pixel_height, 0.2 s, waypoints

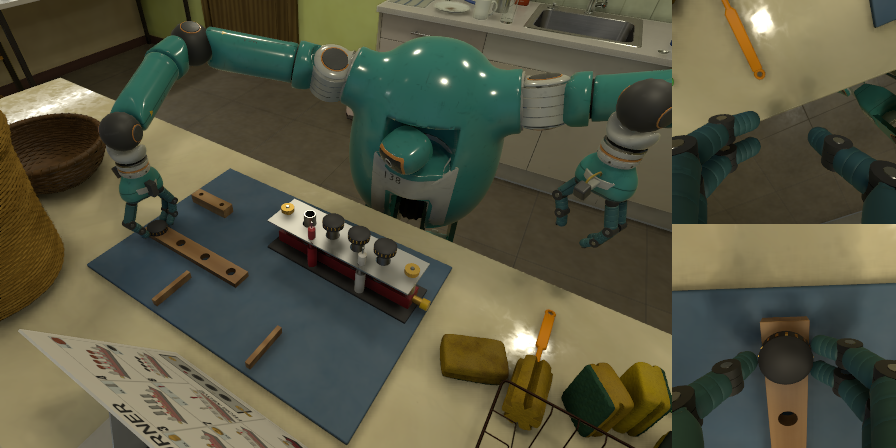R -388 642 694, 1 100 0, 53 0 85, 42, tips 0 -30 145, 12 29 147, -12 29 147. L 437 493 543, 0 100 1, -53 -1 85, 37, tips 0 28 146, 12 -27 147, -12 -26 146. Base. Camera 683, 2 67 74, 100 -2 0

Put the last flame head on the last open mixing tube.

R154224040500500500480t500503500i500498499m500497499 L576227190500500500499t500500500i500500499m500500500 B500500500
